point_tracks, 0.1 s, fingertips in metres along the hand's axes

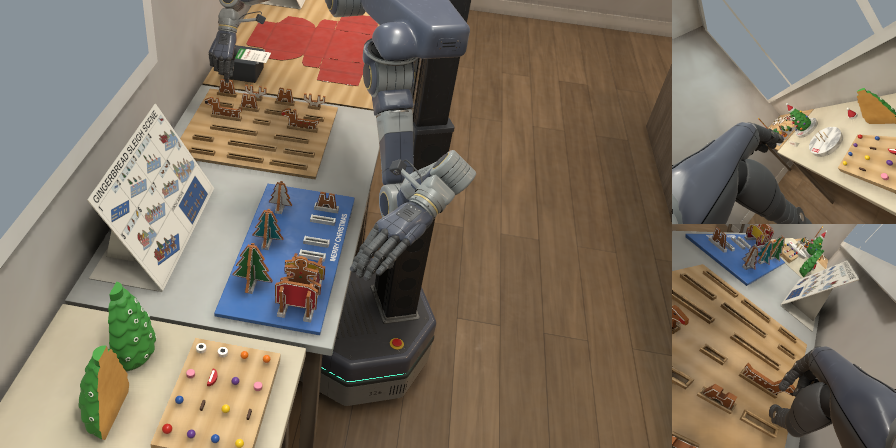R -346 -476 2325, -6 76 65, -18 63 -76, 10, tips 16 29 125, 15 65 125, 7 43 74, -10 40 66, -22 39 59. L 73 79 1375, -38 88 30, 57 -3 82, 96, tips 15 12 123, 21 -106 124, 4 -106 125, -13 -107 122, -28 -104 102. Base. Camera 2128, 6 -75 -66
0: (226.1, 40.5, 2.247)
1: (228.9, 72.8, 2.336)
2: (226.2, 77.3, 2.313)
3 thumb: (0.016, 0.029, 0.125)
4 index: (0.015, 0.065, 0.125)
5 middle: (0.007, 0.043, 0.074)
6 ring: (-0.010, 0.040, 0.066)
7 little: (-0.022, 0.039, 0.059)
10: (398.7, 208.7, 1.339)
11: (388.7, 262.0, 1.422)
12: (356.5, 266.8, 1.327)
13 thumb: (0.015, 0.012, 0.123)
14 index: (0.021, -0.106, 0.124)
15 middle: (0.004, -0.106, 0.125)
16 ring: (-0.013, -0.107, 0.122)
17 little: (-0.028, -0.104, 0.102)
base: (0.000, 0.000, 0.000)

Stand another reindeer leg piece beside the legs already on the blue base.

0: (222.2, 35.3, 2.285)
1: (225.0, 67.0, 2.375)
2: (222.4, 71.4, 2.352)
3 thumb: (0.016, 0.028, 0.125)
7 little: (-0.021, 0.039, 0.059)
10: (398.8, 208.7, 1.339)
11: (388.7, 261.9, 1.422)
12: (356.6, 266.8, 1.327)
